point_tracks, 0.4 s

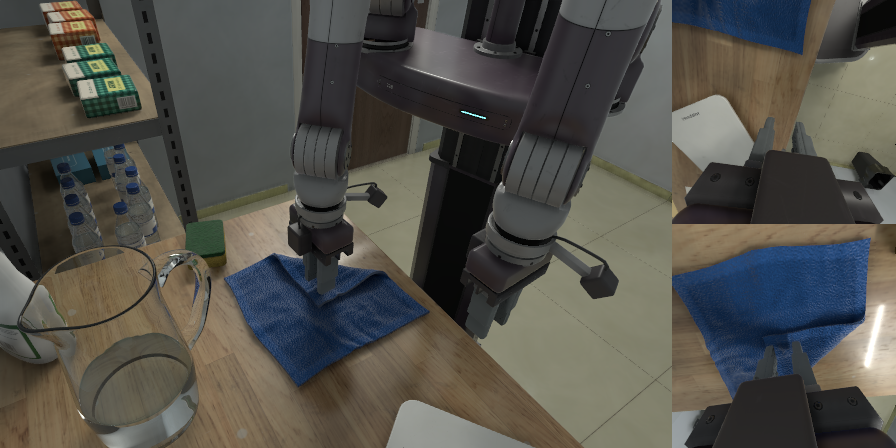R -25 84 686, -3 79 62, -59 -51 62, 24. L 193 120 558, -2 78 62, 82 -34 46, 28. Camera 532, 3 -79 -62
0: (319.6, 215.5, 0.612)
1: (327.1, 285.2, 0.672)
2: (311.1, 268.5, 0.700)
10: (513.2, 246.7, 0.483)
11: (499.1, 309.1, 0.569)
12: (474.2, 325.7, 0.547)

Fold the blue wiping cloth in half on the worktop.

0: (319.6, 223.4, 0.617)
1: (327.3, 291.6, 0.678)
2: (310.8, 275.1, 0.705)
10: (513.2, 247.1, 0.483)
11: (499.1, 309.5, 0.569)
12: (474.2, 326.1, 0.547)
